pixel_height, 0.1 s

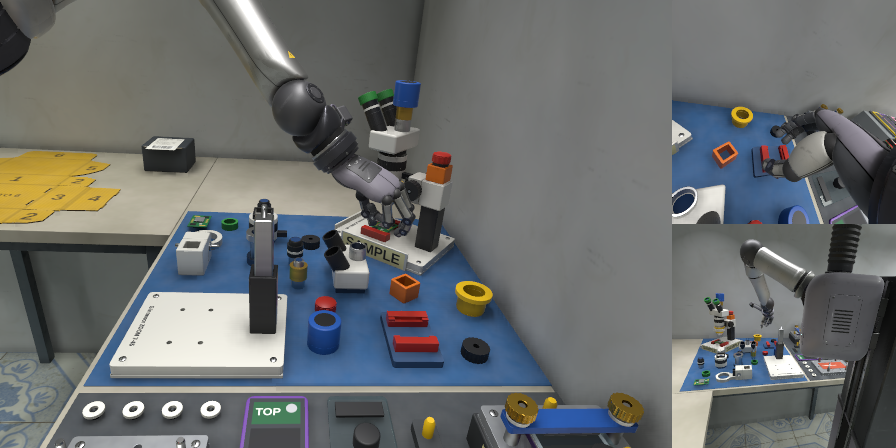R 90 256 576, 25 93 26, 82 -7 -57, 33, tips 12 17 104, 19 62 105, 5 62 105, -9 34 56. Base. Camera 413, 3 42 91, 100 -7 0

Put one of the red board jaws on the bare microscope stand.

R395246127489540513499t500500500i500499500m500500500r500500500 B500500500
